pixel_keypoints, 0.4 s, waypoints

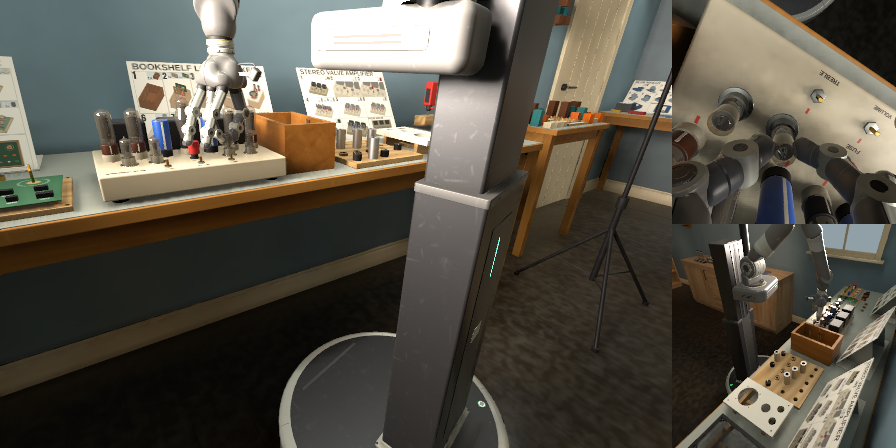R -265 -220 853, -4 92 38, -46 32 -83, 14, tips 0 -20 175, 30 100 175, 0 17 178, -30 95 177. Base. Camera 1086, 4 -91 -41

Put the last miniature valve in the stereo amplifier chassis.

R387283498397361503384364494t500494500i500500500m500505501r500500500 B500500500
